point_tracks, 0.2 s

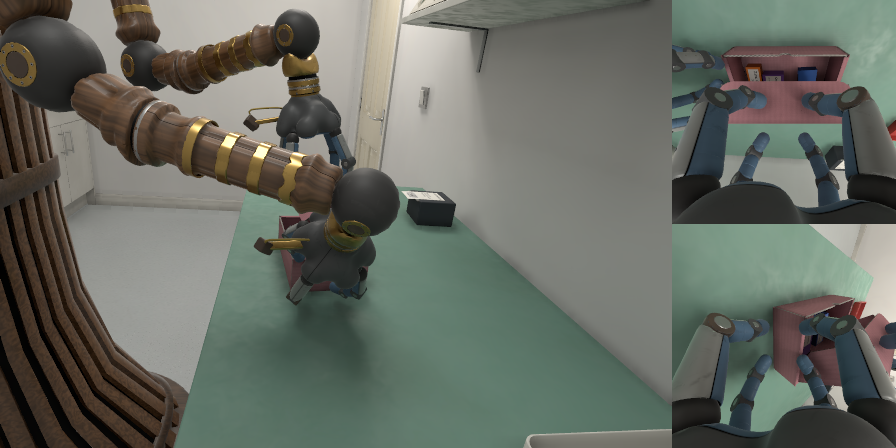R -33 85 729, -24 39 89, 59 -67 46, 65, tips 0 -42 179, 42 1 179, 0 43 179, -42 0 178. L -37 -79 824, 12 91 40, -85 -12 52, 75, tips 0 47 179, 47 1 178, 0 -48 179, -47 0 179. Base. Camera 1266, 9 -93 -36
0: (332.4, 247.4, 0.622)
1: (302.3, 287.1, 0.710)
2: (330.7, 253.2, 0.748)
3: (0.000, -0.042, 0.179)
4: (0.042, 0.001, 0.179)
5: (0.000, 0.043, 0.179)
6: (-0.042, 0.000, 0.178)
10: (308.7, 125.6, 0.776)
11: (298.5, 182.8, 0.849)
12: (336.7, 186.0, 0.799)
13: (0.000, 0.047, 0.179)
14: (0.047, 0.001, 0.178)
15: (0.000, -0.048, 0.179)
16: (-0.047, 0.000, 0.179)
base: (0.000, 0.000, 0.000)

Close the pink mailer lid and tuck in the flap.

0: (331.4, 250.4, 0.626)
1: (303.5, 287.6, 0.715)
2: (327.2, 260.4, 0.748)
4: (0.043, 0.000, 0.181)
5: (-0.013, 0.024, 0.172)
10: (306.0, 139.6, 0.785)
11: (294.4, 194.7, 0.857)
12: (332.3, 199.6, 0.809)
13: (0.000, 0.048, 0.179)
14: (0.048, 0.001, 0.179)
15: (0.000, -0.047, 0.179)
